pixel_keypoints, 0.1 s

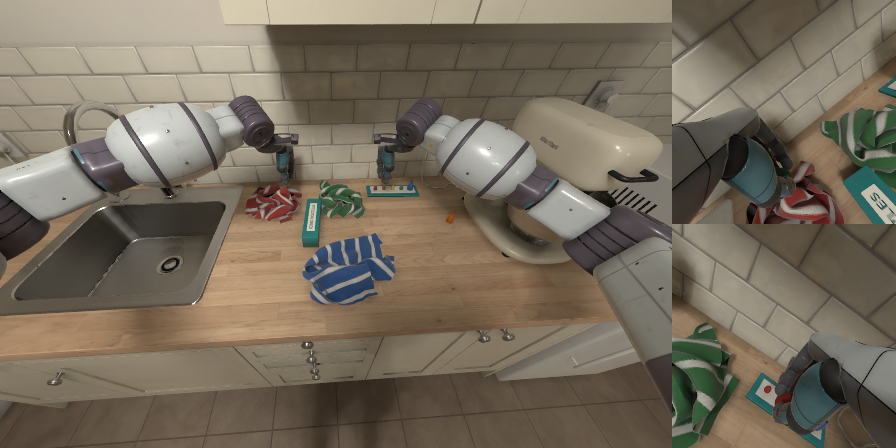R 168 -170 785, -1 71 70, -10 -70 71, 12, tips 21 39 153, 30 70 155, 6 72 155. L -166 -161 757, 0 71 71, -9 71 -70, 12, tips 22 -42 153, 31 -73 154, 5 -76 154. Base. Head -5 45. Camera 1449, 0 -71 -71

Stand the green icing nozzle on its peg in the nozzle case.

R553377498548429505547424494t500511497i500494498m500496498 L444377499450431505451425494t501490497i499506498m500504498 B500500500
